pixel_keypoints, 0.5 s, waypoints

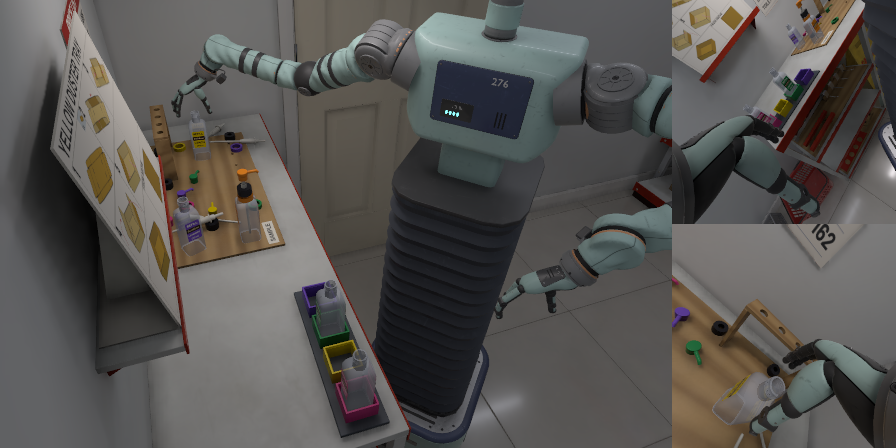R -429 -338 1479, -1 76 65, -97 13 -18, 79, tips 13 -7 104, 17 84 105, 3 86 105. L 346 156 896, -1 76 65, 100 -2 4, 81, tips 13 10 103, 18 -89 104, 3 -90 105. Base. Camera 879, 1 -76 -65

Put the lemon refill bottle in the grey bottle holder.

R354301524375353522347357524t499510500i500492500m500491500 L706556500 B500500500
